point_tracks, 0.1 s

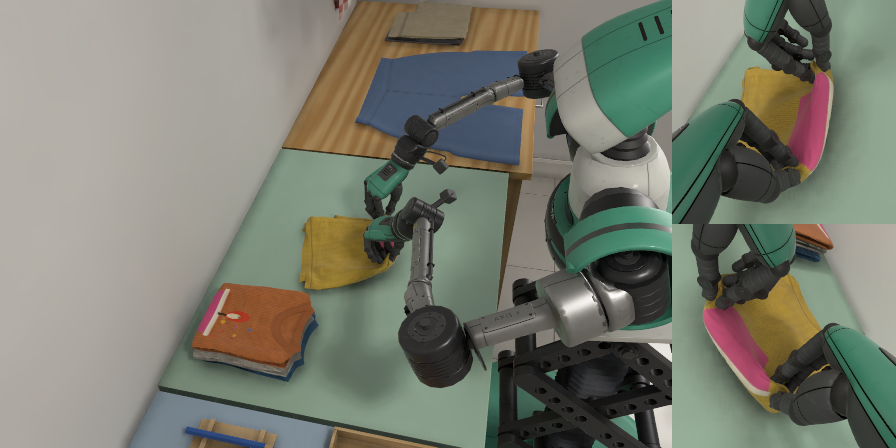R 116 -19 1489, 4 73 68, -86 37 -35, 2, tips 13 38 125, 22 54 126, 4 55 127, -13 47 121, -27 49 110. L 118 66 1403, 5 72 69, 68 48 -55, 0, tips 15 -36 125, 20 -51 126, 5 -51 125, -13 -47 122, -28 -49 109. Base. Camera 1067, -6 -73 -68
0: (384.5, 175.8, 1.406)
1: (387.5, 213.4, 1.492)
2: (379.9, 216.7, 1.485)
3: (0.013, 0.038, 0.125)
4: (0.022, 0.054, 0.126)
5: (0.004, 0.055, 0.127)
6: (-0.013, 0.047, 0.121)
7: (-0.027, 0.049, 0.110)
10: (388.0, 213.3, 1.320)
11: (391.0, 254.7, 1.397)
12: (384.5, 250.1, 1.408)
13: (0.015, -0.036, 0.125)
14: (0.020, -0.051, 0.126)
15: (0.005, -0.051, 0.125)
16: (-0.013, -0.047, 0.122)
17: (-0.028, -0.049, 0.109)
base: (0.000, 0.000, 0.000)

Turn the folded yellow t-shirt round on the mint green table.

0: (390.7, 180.1, 1.410)
1: (393.4, 217.5, 1.496)
2: (386.4, 220.6, 1.489)
3: (0.019, 0.072, 0.110)
4: (0.019, 0.034, 0.118)
5: (0.005, 0.042, 0.120)
10: (394.5, 217.2, 1.323)
11: (397.5, 258.5, 1.400)
12: (391.0, 254.0, 1.411)
13: (0.018, -0.070, 0.110)
14: (0.019, -0.032, 0.118)
15: (0.005, -0.043, 0.121)
